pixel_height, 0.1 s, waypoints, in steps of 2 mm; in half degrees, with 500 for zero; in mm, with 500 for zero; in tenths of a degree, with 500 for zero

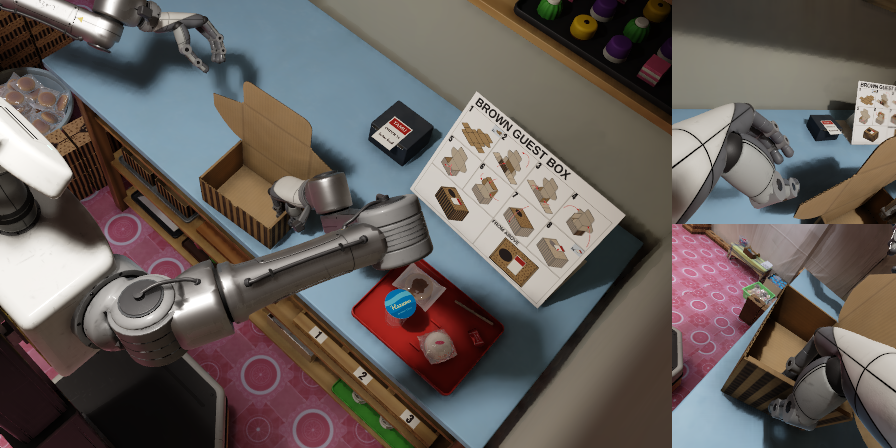R -7 1354 808, 1 100 0, -74 1 68, 5, tips 15 31 134, 25 52 135, 7 53 135, -11 65 131. L -185 1149 1081, 52 71 -48, -67 -1 -74, 27, tips 15 -29 134, 25 -72 135, 6 -73 135, -11 -73 131. Base. Camera 2213, 7 86 50, 100 -8 0

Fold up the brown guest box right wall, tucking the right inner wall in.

R284215429501500501503t500498499i500503501m500503500r500503500 L211060532500500500501t500500500i500499500m500501500r500499500 B500500500
